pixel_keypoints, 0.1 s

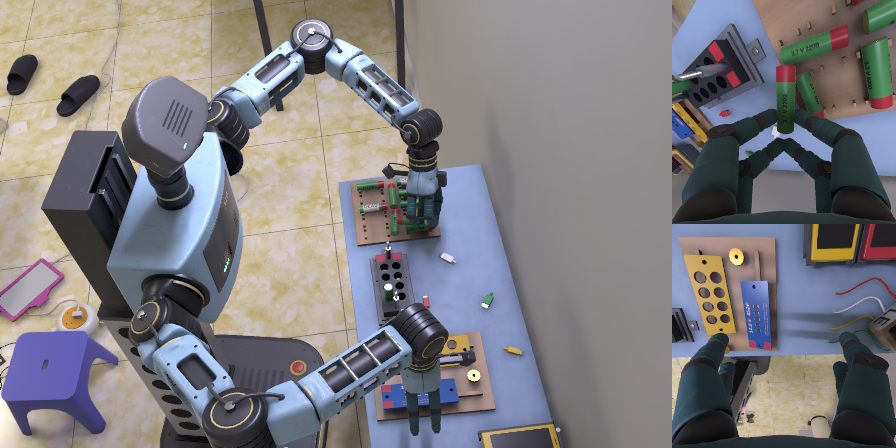R 148 296 1338, 9 60 80, 8 79 -60, 112, tips 19 -66 131, 19 66 131, -19 66 131, -19 -66 131. L 198 -8 1667, 11 86 51, 39 -50 77, 12, tips 19 16 130, 19 -13 129, -19 -5 130, -19 5 130. Base. Camera 1411, -9 -60 -80

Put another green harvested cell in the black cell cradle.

R582703500t500500500i500500500m500500500r500500500 L582425497588504478582508484t500483493i500524487m500524485r500476485 B500500500
